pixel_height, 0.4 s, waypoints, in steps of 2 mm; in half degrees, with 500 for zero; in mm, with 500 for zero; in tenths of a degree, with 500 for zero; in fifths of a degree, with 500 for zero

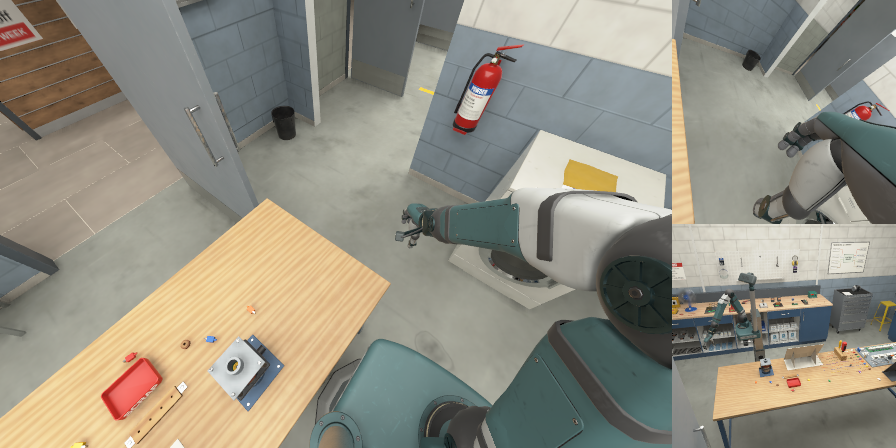R 211 617 387, 0 100 0, 4 0 100, 67, tips 15 6 124, 24 87 126, 7 87 125. Base. Head 35 56. Camera 915, 0 83 56, 100 0 0

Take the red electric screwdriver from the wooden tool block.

R408231149500500500500t500500500m500500500 B448500501 E500500
